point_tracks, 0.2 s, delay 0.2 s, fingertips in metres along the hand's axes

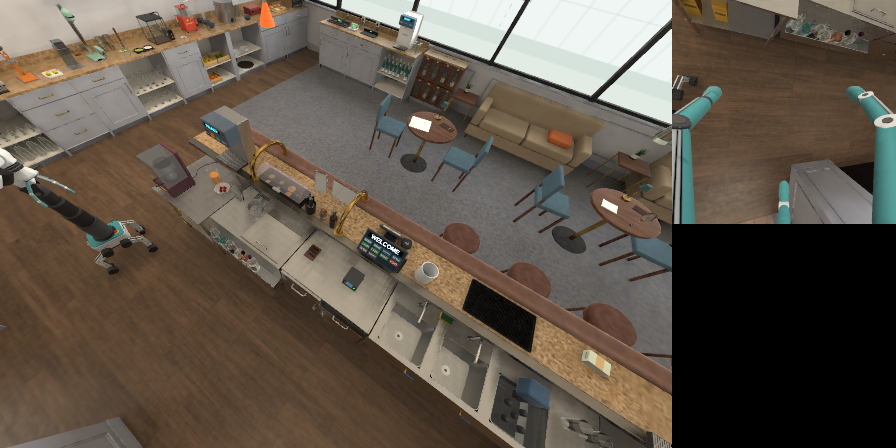R -1738 -185 1417, 25 60 76, 50 59 -64, 175, tips 0 -96 200, 83 48 200, -83 48 200. Base. Camera 1662, 9 -54 -84
0: (36.2, 179.5, 1.326)
1: (64.3, 186.2, 1.479)
2: (55.6, 201.9, 1.355)
3 thumb: (0.000, -0.096, 0.200)
4 index: (0.083, 0.048, 0.200)
5 middle: (-0.083, 0.048, 0.200)
base: (0.000, 0.000, 0.000)

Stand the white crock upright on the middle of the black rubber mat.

0: (36.1, 179.5, 1.326)
1: (64.2, 186.2, 1.479)
2: (55.5, 201.9, 1.355)
base: (-0.006, -0.014, 0.013)
